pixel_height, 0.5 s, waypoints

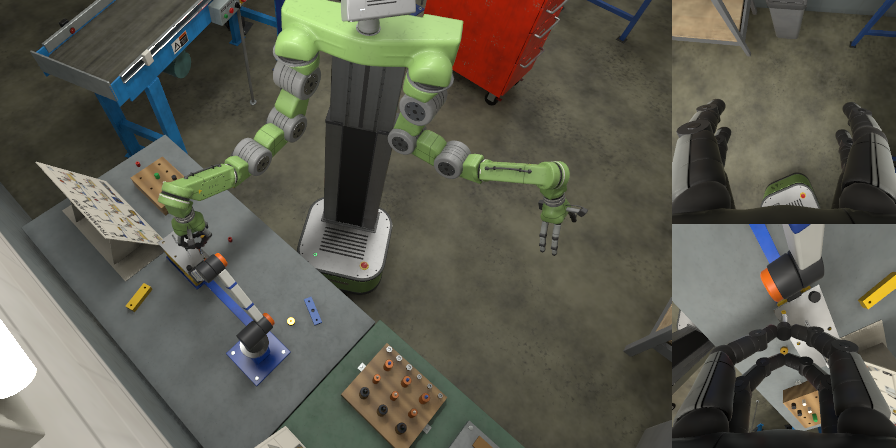R -400 1289 690, 0 100 0, -95 0 -33, 11, tips 19 -13 146, 18 14 146, -18 6 143, -18 -5 143. L 764 1244 712, 42 87 -27, -61 5 -79, 126, tips 18 74 147, 18 -74 147, -18 -74 147, -18 74 147. Base. Camera 1505, 3 86 51, 100 -4 0

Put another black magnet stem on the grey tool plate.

R198242189501500499489t500519491i500474487m500483491r500516491 L558233261i500500500m500500500
